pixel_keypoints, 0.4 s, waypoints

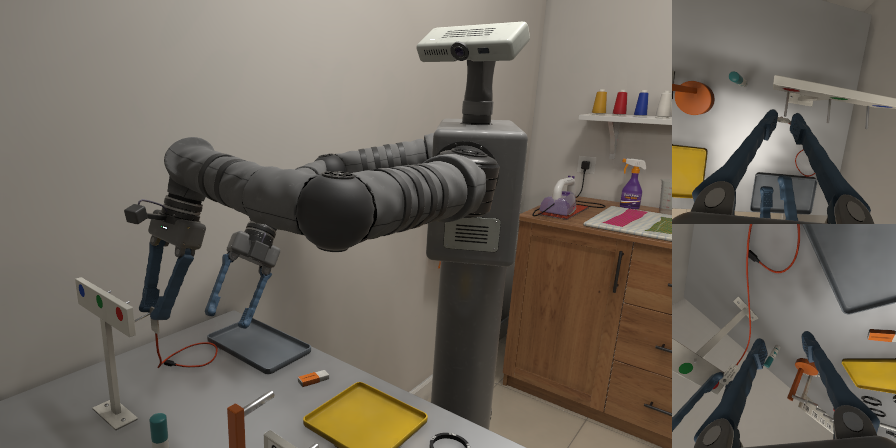R -214 180 1029, -31 90 -29, 82 41 39, 56. L -308 143 883, -27 96 4, -75 -24 62, 21. Camera 593, 1 -96 -27

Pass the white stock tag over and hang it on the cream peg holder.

R414550499375623500409643500 L326531483305630475310636490
